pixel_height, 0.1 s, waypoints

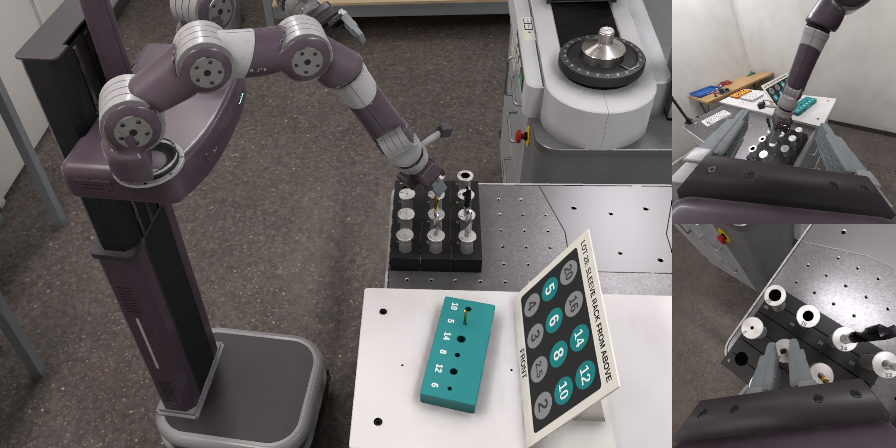R 130 1056 1187, 40 86 31, 61 0 -79, 17. L -58 813 1364, 47 14 -87, -85 33 -41, 94. Camera 1124, -6 70 72, 100 8 0

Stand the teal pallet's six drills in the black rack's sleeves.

R433177101501500501500 L338049311501500501500
